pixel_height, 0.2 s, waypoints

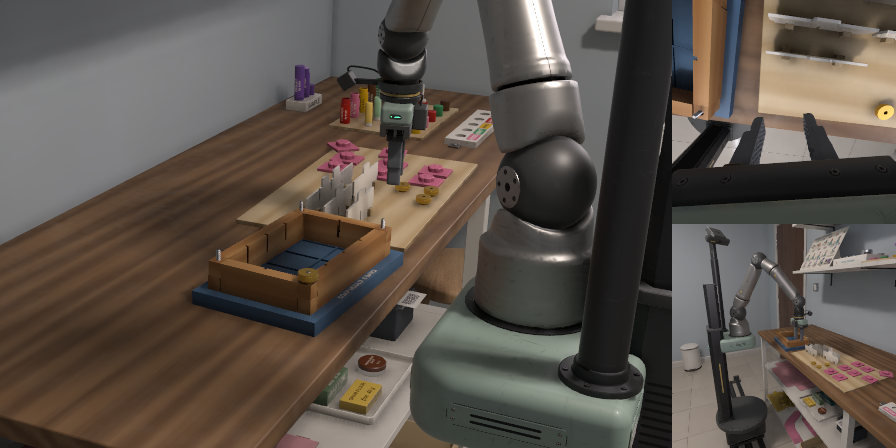R 115 521 1609, 0 100 0, 15 0 99, 42. Base. Camera 639, 1 36 93, 100 -4 0

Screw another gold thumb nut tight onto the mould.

R406162117500488500500 B500500500
